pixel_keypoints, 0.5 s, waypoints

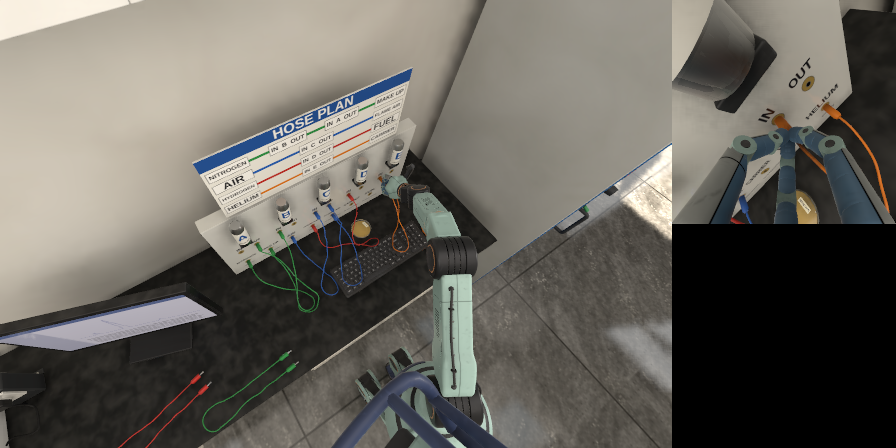R 204 -177 1266, -32 -34 88, 48 75 46, 2, tips 0 -1 145, 7 10 148, -8 10 149. Base. Camera 1216, 1 -46 -89

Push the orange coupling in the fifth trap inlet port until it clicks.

R564449494548432491551442496t500483501i508500499m492500498 B501500501
